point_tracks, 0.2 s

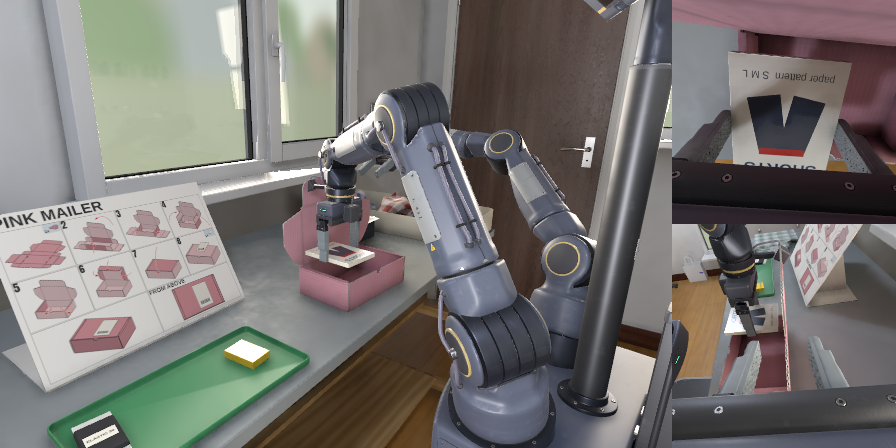R 96 -145 1161, -59 58 -56, -76 -18 62, 46. L 9 62 980, -1 96 27, 65 -20 73, 98. Base. Camera 447, 1 -96 -28
0: (392.2, 150.0, 1.228)
1: (379.6, 172.1, 1.141)
2: (360.2, 169.6, 1.182)
10: (339.1, 199.2, 0.948)
11: (354.2, 243.4, 1.024)
12: (321.6, 255.8, 0.937)
base: (0.000, 0.000, 0.000)

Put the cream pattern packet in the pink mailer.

10: (354.5, 197.8, 0.998)
11: (367.4, 240.1, 1.073)
12: (338.4, 251.4, 0.989)
